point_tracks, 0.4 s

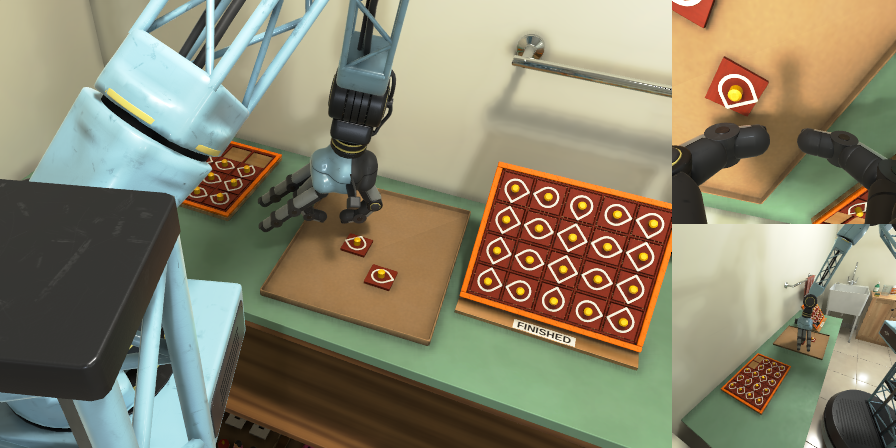R -6 -9 1122, -15 67 73, -98 -2 -18, 22, tips 0 -24 158, 30 124 157, 0 22 160, -30 125 157. Camera 772, 4 -76 -64
0: (341.8, 170.7, 1.034)
1: (342.8, 218.2, 1.126)
2: (320.2, 217.7, 1.118)
3: (0.000, -0.024, 0.158)
4: (0.030, 0.124, 0.157)
5: (0.000, 0.022, 0.160)
6: (-0.030, 0.125, 0.157)

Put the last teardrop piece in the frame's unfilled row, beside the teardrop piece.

0: (384.9, 201.9, 0.979)
1: (382.7, 249.5, 1.070)
2: (359.1, 249.4, 1.063)
4: (0.030, 0.124, 0.158)
6: (-0.030, 0.124, 0.157)
